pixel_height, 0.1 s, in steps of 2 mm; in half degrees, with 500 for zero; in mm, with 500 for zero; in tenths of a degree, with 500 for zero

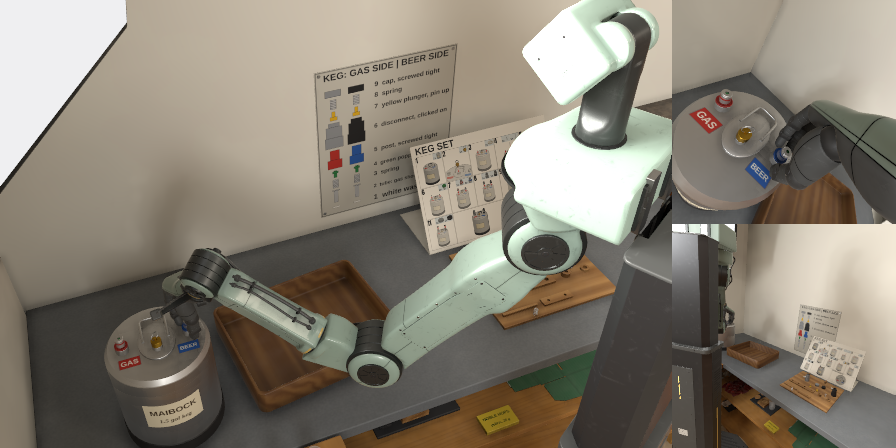R -329 1090 1005, 1 100 0, -53 0 85, 30, tips 20 31 149, 31 80 150, 8 80 150, -14 51 70. Base. Camera 2115, -2 64 77, 100 3 0

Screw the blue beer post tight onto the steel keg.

R187323512499458501502t500500500i500502500m500500500r500499506 B500500500
